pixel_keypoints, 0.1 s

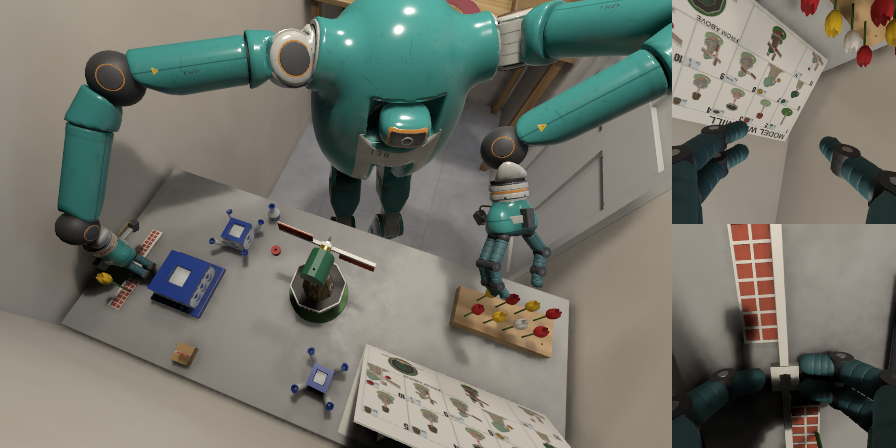R -521 114 860, -3 46 89, 92 35 -15, 26, tips 0 -23 129, 12 20 130, -12 20 130. L 316 104 568, 14 99 8, 95 -16 25, 63, tips 0 41 145, 12 -40 147, -12 -40 147. Base. Camera 832, 3 -46 -89

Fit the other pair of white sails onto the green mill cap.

R277537501298559500309567501t500503500i500495500m500495500 L672486499699580501659596498t500500500i500500500m500500500
